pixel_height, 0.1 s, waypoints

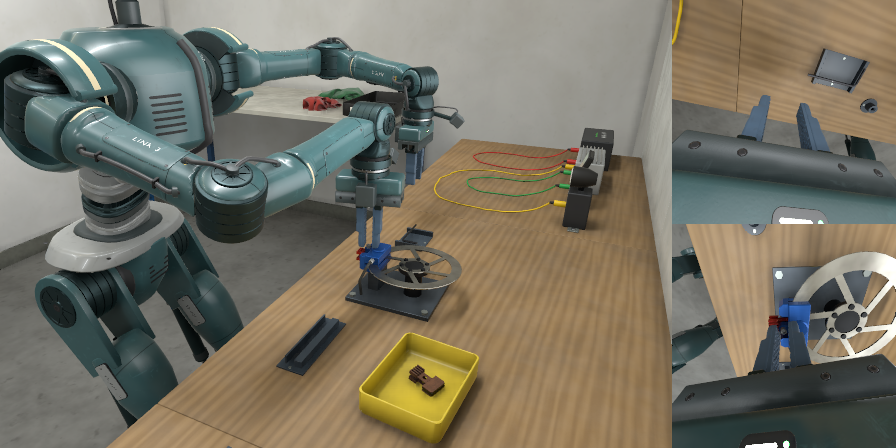R 58 382 824, 0 100 -1, 97 -1 -26, 13. L 176 359 1114, -1 100 0, -43 0 -90, 35. Base. Camera 476, 0 39 92, 100 0 0

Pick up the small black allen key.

R368239094500404501500 L412182106501466498487 B500500500
